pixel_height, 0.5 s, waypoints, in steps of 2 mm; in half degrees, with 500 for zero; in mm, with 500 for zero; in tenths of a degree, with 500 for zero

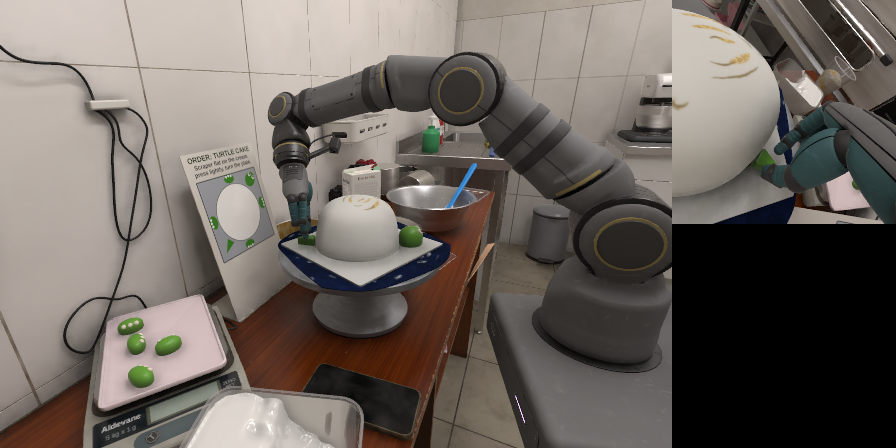R -60 221 561, 10 99 0, -5 0 -100, 7, tips 13 25 104, 13 53 106, 5 37 56. Base. Camera 1182, -1 35 94, 100 3 0

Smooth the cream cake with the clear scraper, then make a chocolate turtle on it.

R258238481521534511522t500485500i500515500m500500506 B500500500
